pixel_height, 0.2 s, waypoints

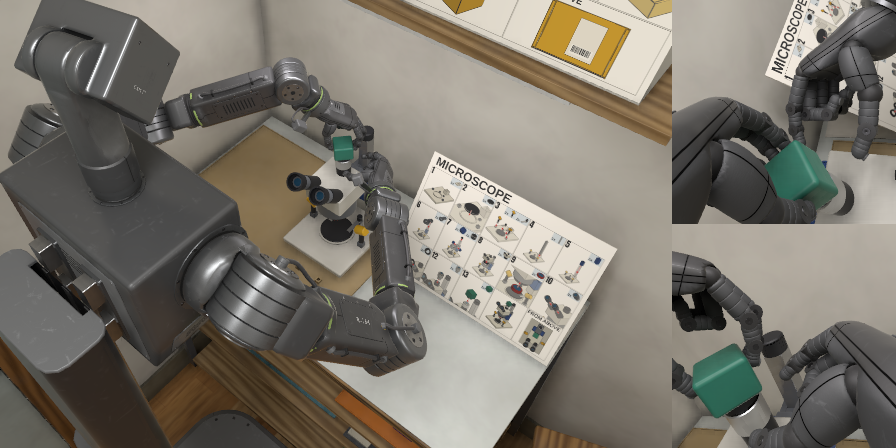R 40 1015 970, -63 44 64, 67 -12 73, 30, tips 13 10 104, 13 69 105, 5 36 62, -9 34 55, -18 33 50. L 11 982 1000, 2 100 4, -99 2 -10, 37, tips 12 -14 105, 20 -64 105, 5 -64 105, -9 -36 47, -18 -35 42. Base. Camera 1278, 0 78 62, 100 0 0

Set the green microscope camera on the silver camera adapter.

R354164260500500500499t500502500i500499500m500500500r500500500l500500500 L342144296500500500485t502481497i499509499m500509498r500500500l500500500
